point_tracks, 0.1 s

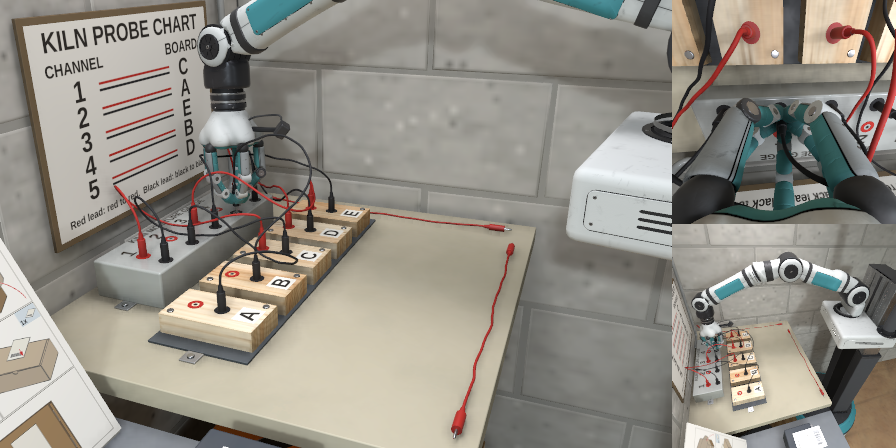R -176 -49 1121, 2 96 27, -97 9 -24, 5, tips 0 -12 145, 8 -4 144, 5 7 144, -6 9 145, -14 -4 143. Base. Camera 468, 0 -93 -38
0: (229.2, 126.0, 1.089)
1: (240.9, 194.6, 1.124)
2: (226.6, 195.7, 1.118)
3: (0.000, -0.012, 0.145)
4: (0.008, -0.004, 0.144)
5: (0.005, 0.007, 0.144)
6: (-0.006, 0.009, 0.145)
7: (-0.014, -0.004, 0.143)
base: (0.000, 0.000, 0.000)

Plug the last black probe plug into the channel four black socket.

0: (229.1, 129.0, 1.091)
1: (241.6, 197.3, 1.126)
2: (225.7, 198.6, 1.119)
3: (0.000, 0.006, 0.134)
4: (-0.013, 0.004, 0.127)
5: (-0.009, -0.012, 0.127)
6: (0.008, -0.012, 0.126)
7: (0.006, 0.001, 0.129)
